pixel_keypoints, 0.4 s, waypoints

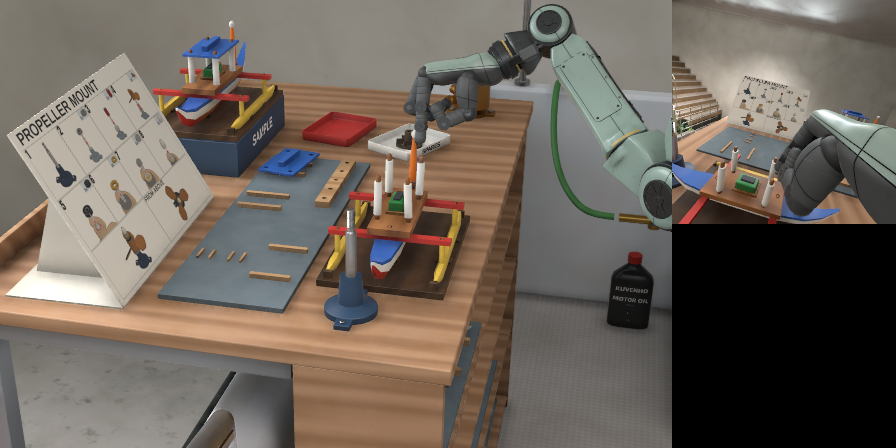R 141 -144 1771, -39 92 8, -90 -39 18, 0, tips 27 53 97, 23 58 149, 8 52 90, -14 48 80. Base. Camera 804, -1 -91 -42

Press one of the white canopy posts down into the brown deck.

R616272500592378499581371499t501500500i500500500m500500500r500500500 B500500500
